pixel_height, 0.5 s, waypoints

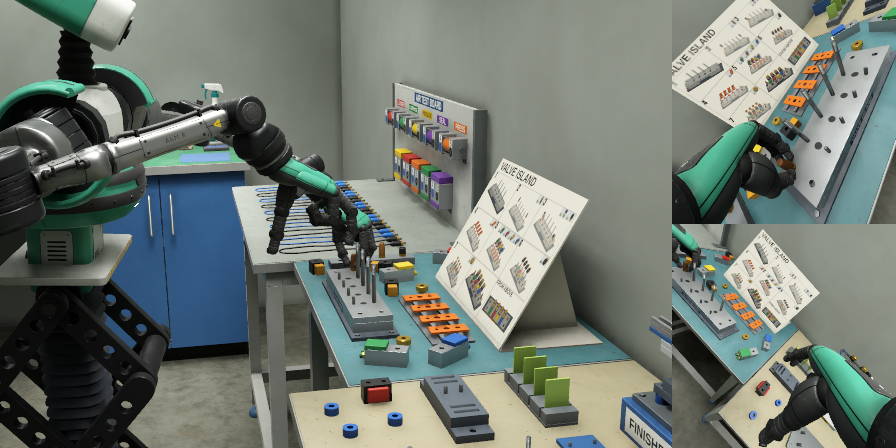R -44 330 1189, 1 100 -1, 91 -1 42, 96, tips 15 -12 123, 23 106 124, 6 106 125, -10 40 66, -21 39 60. L 27 523 1716, 3 100 -1, -94 3 35, 11, tips 15 -32 124, 24 -58 126, 6 -59 125, -10 -43 56, -22 -42 51. Base. Camera 582, -1 25 97, 100 2 0

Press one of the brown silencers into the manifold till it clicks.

R310240253t500500500i499500500m499500500r500500500l500500500 L353260060500500500522t500509500i500488500m500489500r500501507l501502506
